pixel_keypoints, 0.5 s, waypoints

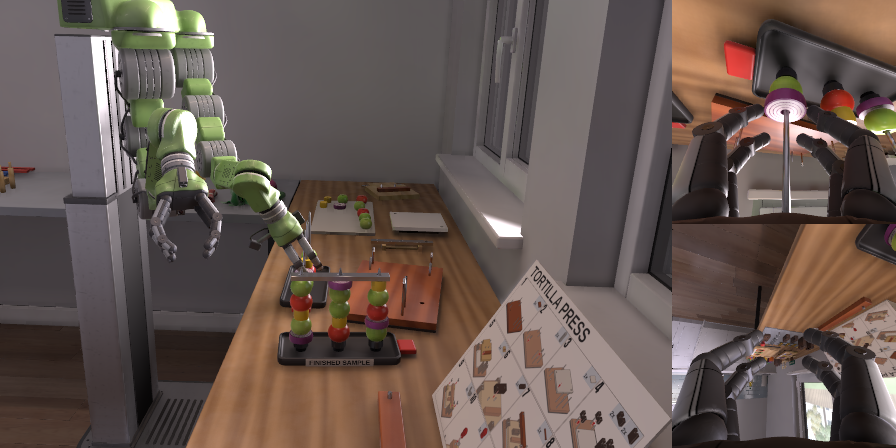R -254 43 1000, 23 88 -41, 93 -8 35, 44, tips 18 -30 147, 18 30 147, -18 30 146, -18 -30 147. L -61 101 1367, 49 79 37, -24 -29 93, 47, tips 19 32 147, 18 -30 147, -18 -24 145, -18 23 145. Base. Camera 585, 2 -96 -29

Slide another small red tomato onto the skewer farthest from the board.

R345447500333538499373533501t500500500i500500500m500500500r500500500 L448434481472489486478503479t500504500i500495500m500488502r500512502
